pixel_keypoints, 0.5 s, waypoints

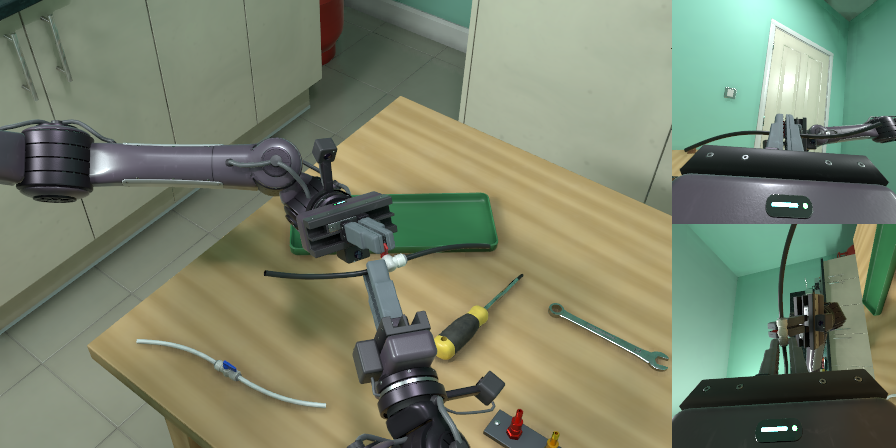R 44 58 860, -23 -83 51, -12 54 83, 13. L 50 19 875, 38 20 -90, -91 28 -32, 3. Camera 885, -2 -71 -71

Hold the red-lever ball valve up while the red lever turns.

R568729500540571507538584494 L490498491538525498551521500
